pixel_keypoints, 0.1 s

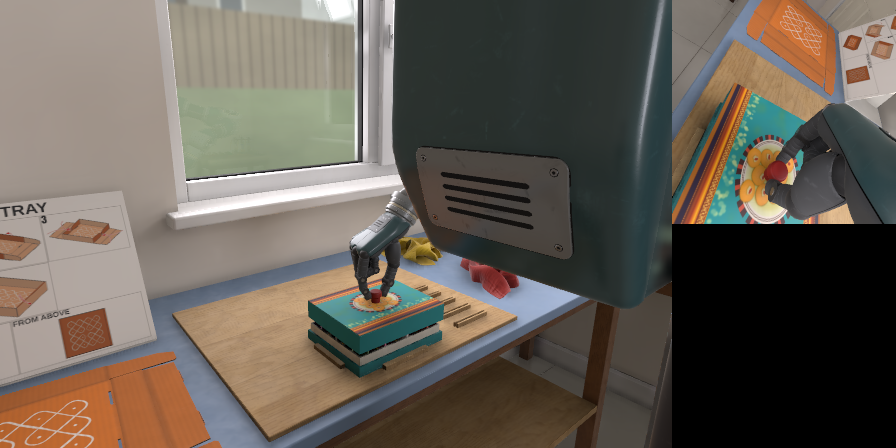R 69 120 771, -1 97 26, -90 10 -42, 8, tips 15 30 124, 16 61 125, 7 45 63, -10 43 56, -22 41 51. Base. Camera 422, -1 -97 -26

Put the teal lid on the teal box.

R539501501541597498531599502t501512497i502489496m500500500r500500500l501499501
